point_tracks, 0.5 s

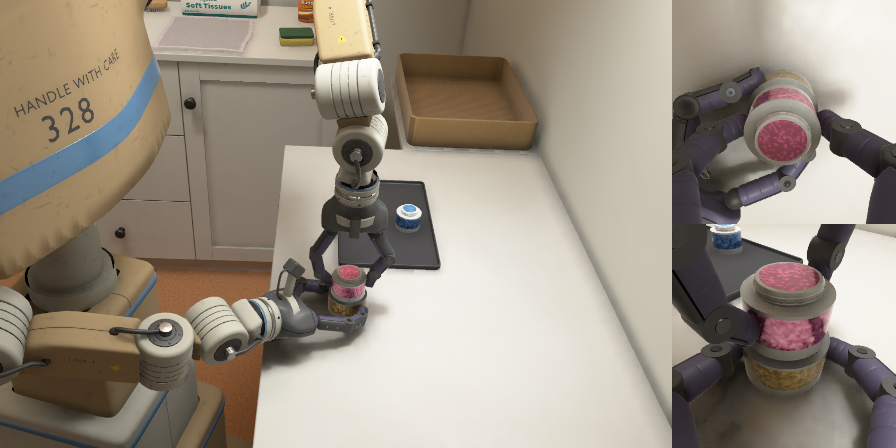R 13 115 1039, 72 -10 69, 64 48 -60, 50, tips 0 -33 145, 0 34 146. L 20 81 1020, -5 80 59, 100 5 2, 43, tips 0 29 145, 0 -31 146. Base. Camera 1544, 5 -81 -59
0: (283.1, 313.3, 0.956)
1: (329.0, 286.1, 1.060)
2: (359.1, 311.4, 1.018)
3: (0.000, -0.033, 0.145)
4: (0.000, 0.034, 0.146)
10: (353.9, 211.6, 0.949)
11: (369.8, 278.0, 1.021)
12: (327.6, 276.0, 1.020)
13: (0.000, 0.029, 0.145)
14: (0.000, -0.031, 0.146)
base: (0.000, 0.000, 0.000)

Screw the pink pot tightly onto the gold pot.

0: (283.0, 313.0, 0.956)
1: (331.8, 288.4, 1.056)
2: (355.8, 308.4, 1.022)
3: (0.000, 0.001, 0.133)
4: (0.000, -0.016, 0.123)
10: (353.6, 213.5, 0.948)
11: (355.3, 289.2, 1.001)
12: (342.3, 269.1, 1.037)
13: (0.000, -0.004, 0.132)
14: (0.000, 0.016, 0.123)
